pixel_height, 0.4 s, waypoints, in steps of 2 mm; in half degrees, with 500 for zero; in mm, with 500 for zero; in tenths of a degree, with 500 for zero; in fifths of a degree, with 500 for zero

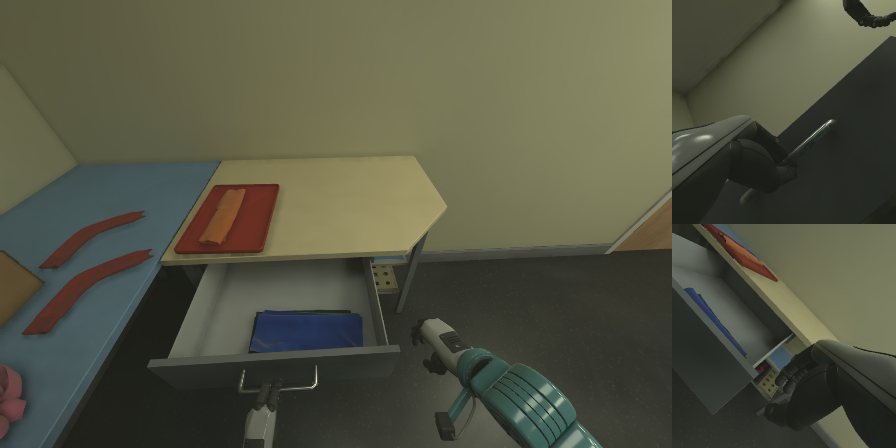R 178 525 205, -4 99 16, -21 -17 96, 26, tips 15 26 124, 21 67 125, 4 67 126. L -130 614 167, 1 50 87, -1 87 -50, 0, tips 16 -44 123, 22 -52 125, 5 -47 123. Base. Head 0 41. Camera 1327, 0 66 75, 100 0 0

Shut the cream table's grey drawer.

R422350401500500500499t500499500i500500500m500500500 L275385357500500500500t503471484i497523488m500509494 B500500500
